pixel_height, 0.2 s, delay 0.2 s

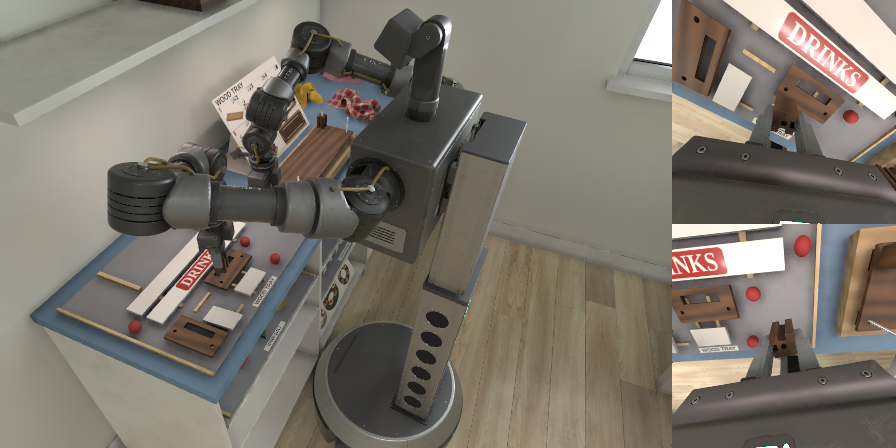R -173 804 979, 0 100 0, 24 0 97, 29. L -267 827 780, 0 100 0, 4 0 100, 29. Base. Camera 948, 2 67 74, 100 -3 0

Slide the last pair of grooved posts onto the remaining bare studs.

R278173188500502499471 L238230146499471500471 B500500500
